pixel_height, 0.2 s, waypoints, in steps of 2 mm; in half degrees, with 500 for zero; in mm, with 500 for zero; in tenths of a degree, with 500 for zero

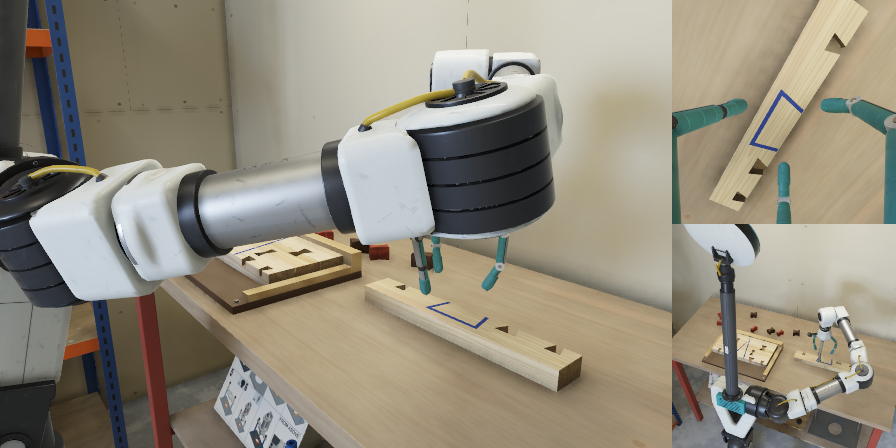R 168 283 723, 0 100 1, 79 0 61, 92, tips 0 -52 199, 45 26 199, -46 26 199. Base. Camera 1215, -1 26 97, 100 2 0

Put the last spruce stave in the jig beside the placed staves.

R461293455499500500500t500500500i500500500m499501500 B500500500
